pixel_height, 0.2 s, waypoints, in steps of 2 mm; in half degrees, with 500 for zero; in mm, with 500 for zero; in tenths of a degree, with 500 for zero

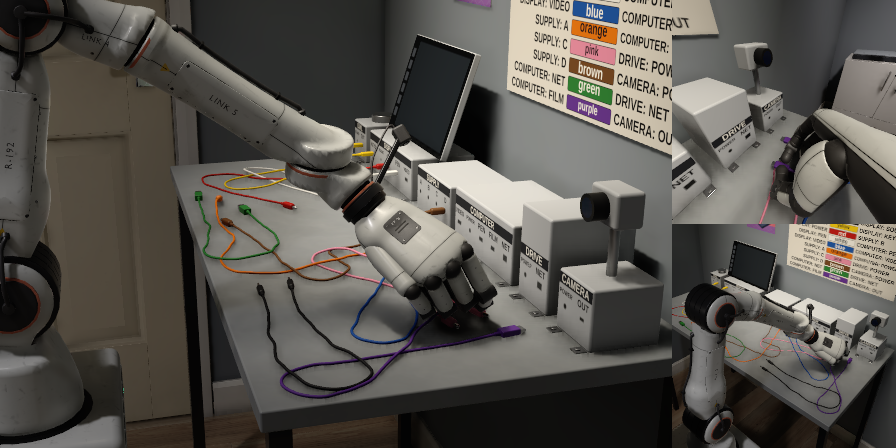R 181 508 1206, 48 83 30, 51 1 -86, 0, tips 26 51 155, 26 79 157, 9 64 89, -14 61 79, -31 60 72. Base. Camera 1327, 0 31 95, 100 1 0

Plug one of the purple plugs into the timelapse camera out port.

R470303409t500499500i500501500m500500500r499500500l501500500 B500500500
